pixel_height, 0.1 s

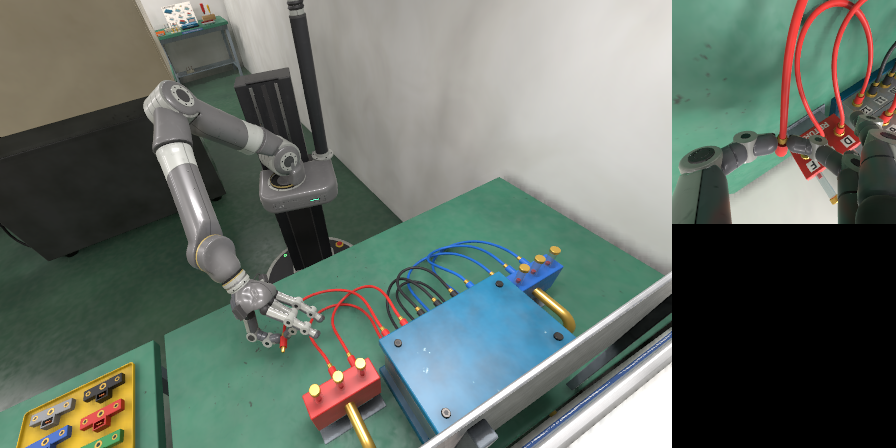R -217 715 342, 49 77 -41, 86 -49 10, 10, tips 0 -20 157, 30 94 177, 0 13 160, -30 99 175. Base. Camera 811, -9 70 71, 99 12 0

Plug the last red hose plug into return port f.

R294346096502477487490t500517489i500500500m500474483r500500500
